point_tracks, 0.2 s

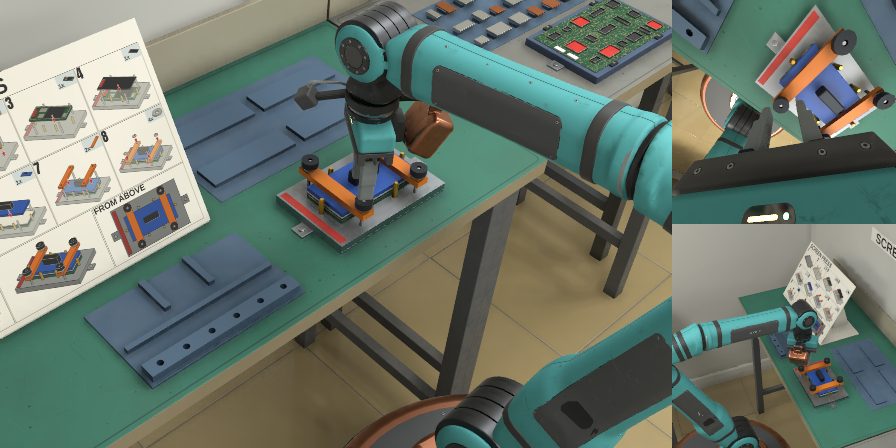R 37 -60 1376, -6 73 68, -15 -69 71, 34. Camera 984, 6 -73 -68
0: (369.7, 109.7, 1.294)
1: (365.5, 192.7, 1.357)
2: (358.7, 167.1, 1.395)

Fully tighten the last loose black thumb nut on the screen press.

0: (363.5, 101.1, 1.296)
1: (369.1, 181.9, 1.364)
2: (343.4, 161.4, 1.392)
